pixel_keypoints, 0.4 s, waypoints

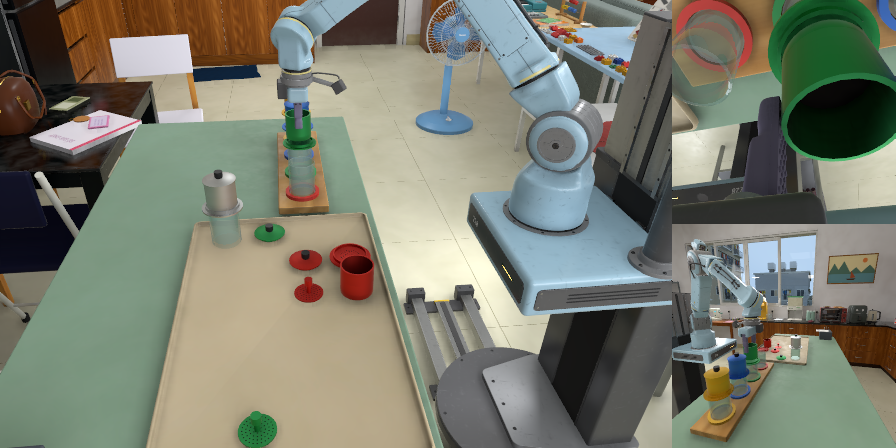R -84 -227 1189, 0 84 54, -9 -54 84, 57. Base. Camera 1428, 0 -84 -54

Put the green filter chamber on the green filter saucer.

R461272502463360506462343499 B500500500
